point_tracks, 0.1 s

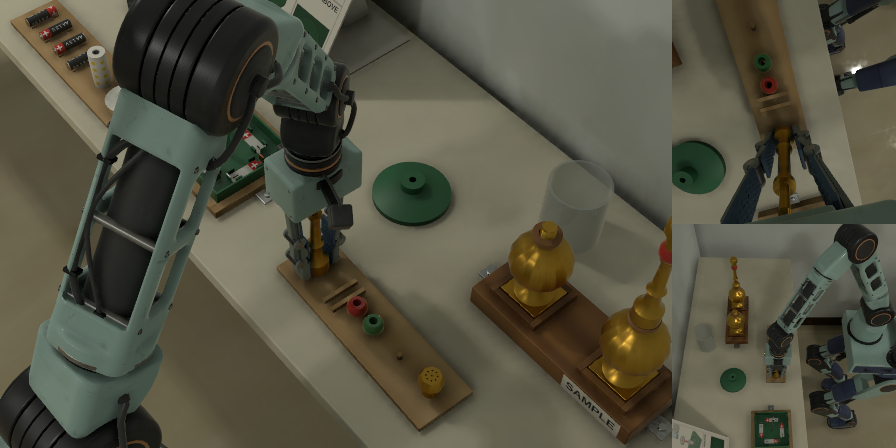R -25 37 1309, 0 62 78, -80 47 -37, 30. Base. Camera 1087, 0 -61 -79
0: (313.2, 190.4, 1.215)
1: (331.3, 243.5, 1.318)
2: (298.2, 263.3, 1.299)
base: (0.000, 0.000, 0.000)

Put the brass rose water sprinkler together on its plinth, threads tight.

0: (313.6, 180.2, 1.200)
1: (322.0, 240.6, 1.298)
2: (308.7, 248.5, 1.291)
